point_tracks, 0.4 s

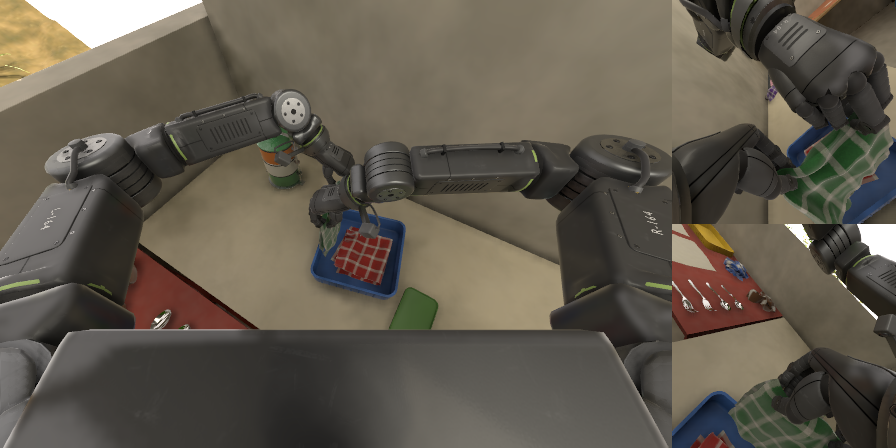R -21 0 490, -1 49 87, -96 -23 12, 1, tips 13 34 103, 20 47 105, 5 47 104, -8 36 47, -18 35 42. L 6 -87 541, 1 50 86, -97 -22 14, 0, tips 11 -30 105, 18 -41 105, 6 -42 105, -8 -36 47, -18 -35 43. Base. Head 0 60. Camera 1476, 0 -50 -87
0: (323.4, 188.7, 0.386)
1: (330.1, 224.2, 0.489)
2: (321.0, 222.0, 0.491)
3: (0.013, 0.034, 0.103)
4: (0.020, 0.047, 0.105)
5: (0.005, 0.047, 0.104)
6: (-0.008, 0.036, 0.047)
7: (-0.018, 0.035, 0.042)
10: (337.7, 147.4, 0.437)
11: (333.6, 186.1, 0.542)
12: (341.6, 187.7, 0.539)
13: (0.011, -0.030, 0.105)
14: (0.018, -0.041, 0.105)
15: (0.006, -0.042, 0.105)
16: (-0.008, -0.036, 0.047)
17: (-0.018, -0.035, 0.043)
base: (0.000, 0.000, 0.000)
head: (0.000, 1.046)

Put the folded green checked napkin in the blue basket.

0: (325.2, 198.6, 0.410)
1: (331.1, 230.4, 0.513)
2: (322.7, 228.3, 0.515)
3: (0.015, 0.047, 0.098)
4: (0.018, 0.041, 0.102)
5: (0.005, 0.041, 0.101)
7: (-0.018, 0.034, 0.043)
10: (338.2, 158.4, 0.460)
11: (334.2, 193.5, 0.565)
12: (341.9, 195.1, 0.563)
13: (0.015, -0.052, 0.096)
14: (0.017, -0.031, 0.101)
15: (0.004, -0.033, 0.101)
16: (-0.008, -0.035, 0.047)
base: (0.000, 0.000, -0.001)
head: (0.002, 1.046)
